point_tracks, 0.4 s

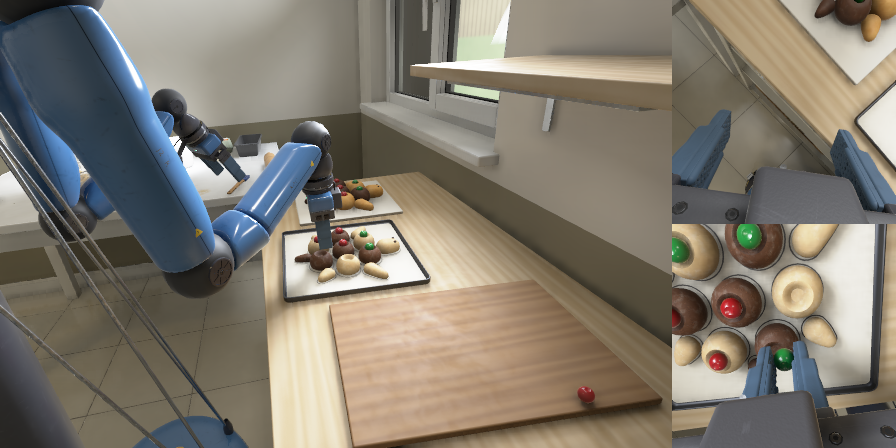R -25 36 821, 10 87 47, 16 45 -88, 19. L -293 -141 1009, 40 58 71, 74 24 -62, 94. Base. Camera 459, -6 -90 -43
0: (316.7, 189.3, 0.765)
1: (322.5, 234.9, 0.838)
2: (324.8, 243.5, 0.804)
10: (198.1, 138.4, 0.924)
11: (239.5, 174.7, 0.973)
12: (215.9, 168.1, 1.044)
base: (0.000, 0.000, 0.000)

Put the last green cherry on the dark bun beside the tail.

0: (312.1, 188.4, 0.777)
1: (317.5, 233.9, 0.849)
2: (319.5, 242.0, 0.816)
10: (198.1, 138.4, 0.924)
11: (239.5, 174.7, 0.973)
12: (216.0, 168.1, 1.044)
